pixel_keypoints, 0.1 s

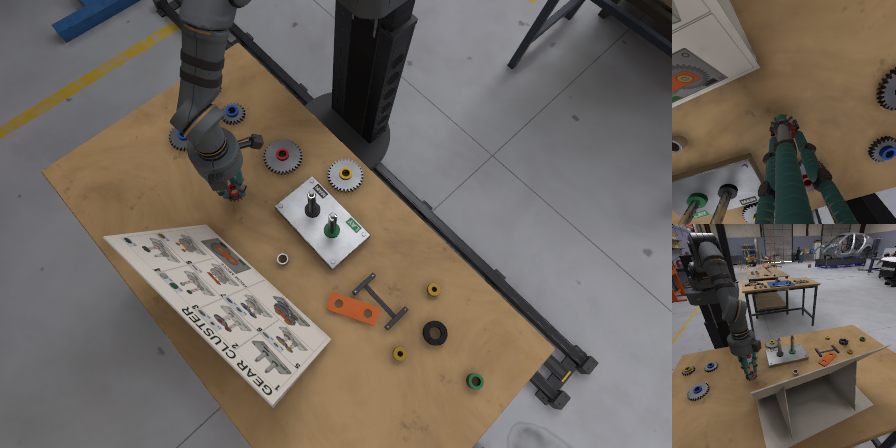R -253 -87 970, -4 33 94, -93 -36 9, 32. Base. Camera 953, 3 -33 -94

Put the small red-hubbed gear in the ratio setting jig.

R385399446406441453388432452
